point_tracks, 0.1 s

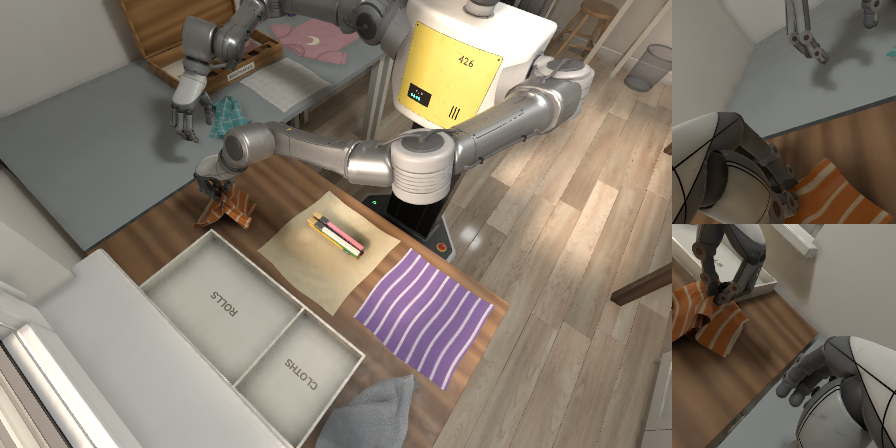R -381 -268 942, -6 56 83, -42 74 -53, 60, tips 12 13 134, 25 89 135, 6 89 135, -12 89 132. L -290 -86 859, -6 55 83, 97 24 -9, 0, tips 19 -49 131, 25 -63 136, 6 -60 135, -11 -56 132. Base. Camera 774, 6 -56 -83
0: (187.4, 90.5, 0.843)
1: (209.1, 119.9, 0.963)
2: (191.3, 136.6, 0.921)
3: (0.012, 0.013, 0.134)
4: (0.025, 0.089, 0.135)
5: (0.006, 0.089, 0.135)
6: (-0.012, 0.089, 0.132)
10: (211.0, 156.2, 0.759)
11: (226.2, 190.7, 0.858)
12: (218.9, 188.9, 0.860)
13: (0.019, -0.049, 0.131)
14: (0.025, -0.063, 0.136)
15: (0.006, -0.060, 0.135)
16: (-0.011, -0.056, 0.132)
base: (0.000, 0.000, 0.000)

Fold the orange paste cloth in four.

0: (187.5, 90.4, 0.843)
1: (209.1, 119.9, 0.963)
2: (191.4, 136.5, 0.921)
3: (0.013, 0.013, 0.134)
10: (210.3, 151.9, 0.748)
11: (225.8, 187.3, 0.847)
12: (218.4, 185.6, 0.848)
13: (0.020, -0.068, 0.122)
14: (0.022, -0.045, 0.129)
15: (0.006, -0.054, 0.132)
